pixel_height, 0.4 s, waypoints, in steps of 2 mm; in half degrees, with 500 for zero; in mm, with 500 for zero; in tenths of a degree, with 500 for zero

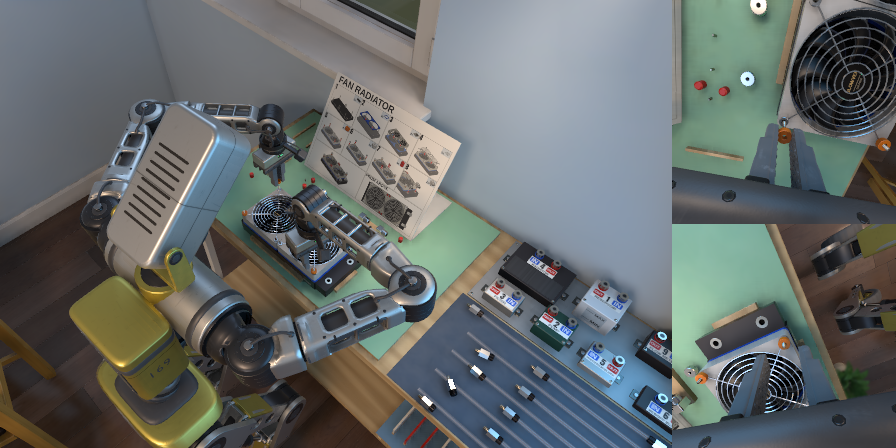R -51 1025 694, 0 100 0, -83 0 -56, 31. L -156 1040 969, 0 100 0, -69 0 -72, 14. Base. Camera 1938, 0 79 62, 100 0 0

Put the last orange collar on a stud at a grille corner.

R312258456 L277181443500500500486
